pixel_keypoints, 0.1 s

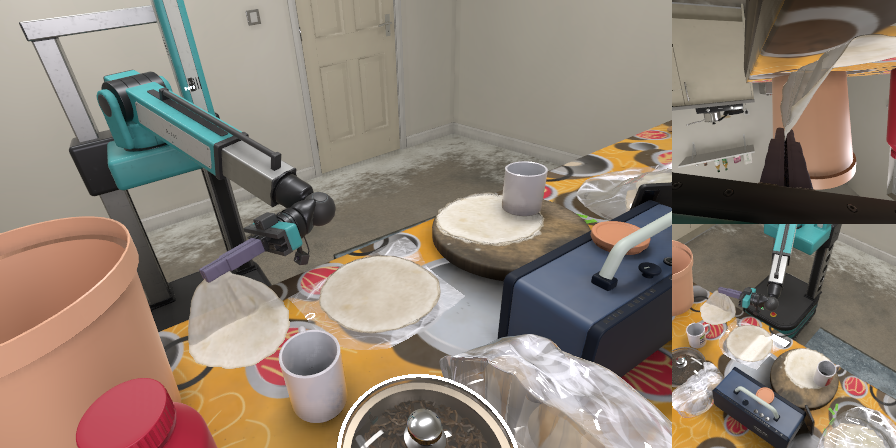R -225 87 705, -70 45 -56, 65 8 -75, 2. Camera 1246, -12 -86 -50

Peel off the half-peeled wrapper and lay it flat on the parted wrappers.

R428519481372565476376569482
